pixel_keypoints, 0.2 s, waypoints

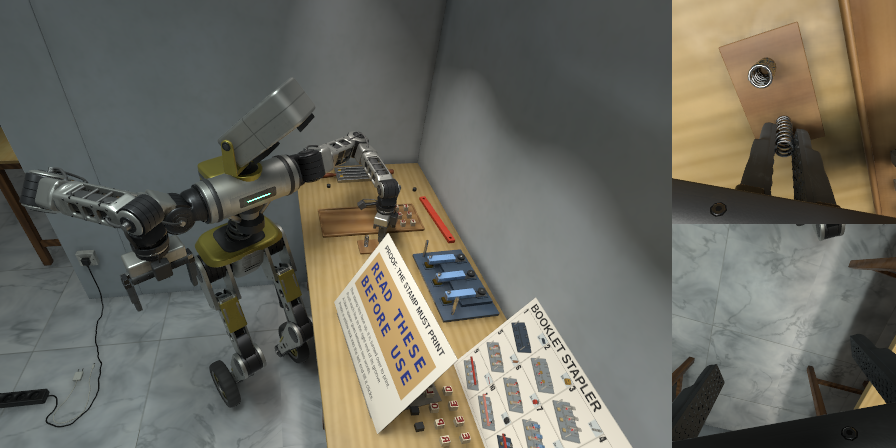R -366 146 887, -4 78 63, 79 -36 50, 110. L 166 47 1488, -3 78 62, 37 -57 73, 15. Base. Camera 1009, 4 -78 -63

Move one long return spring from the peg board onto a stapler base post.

R318538500 L548475496546513494544518499 B499500500
